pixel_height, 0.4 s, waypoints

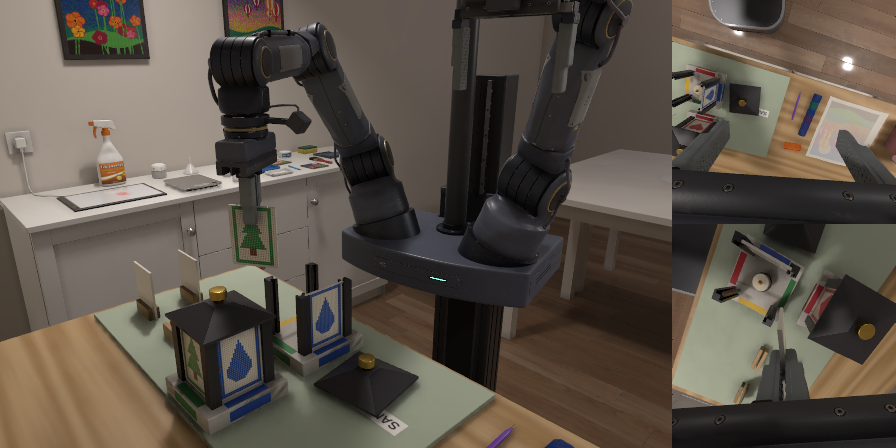R -132 229 744, 0 100 0, -28 0 -96, 3. L 207 31 638, 0 100 0, 80 0 -60, 110. Base. Camera 479, 0 31 95, 100 1 0

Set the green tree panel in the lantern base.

R277225235500558500497 L506080448500500500500 B500500500
